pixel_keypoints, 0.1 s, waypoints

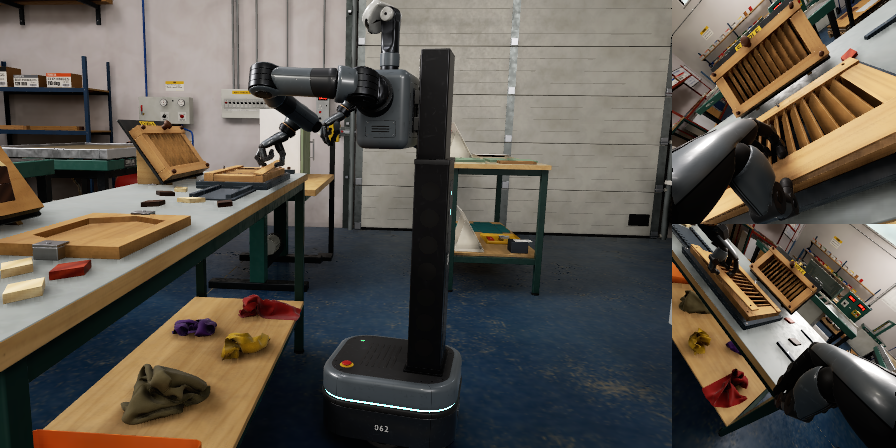R -26 -357 2460, -3 99 16, -97 1 -24, 0, tips 17 41 123, 24 52 125, 6 50 124, -13 41 61. L -241 -206 2059, -2 98 17, 99 0 11, 15, tips 17 -24 108, 26 -66 109, 6 -45 64, -13 -42 57. Base. Camera 1051, 2 -99 -17

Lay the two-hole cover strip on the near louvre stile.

R494335500495377500491377500t500502499i500497499m500500500r500500500 L434365500436415499431415500t501497498i500504498m500500501r500501500 B500500500
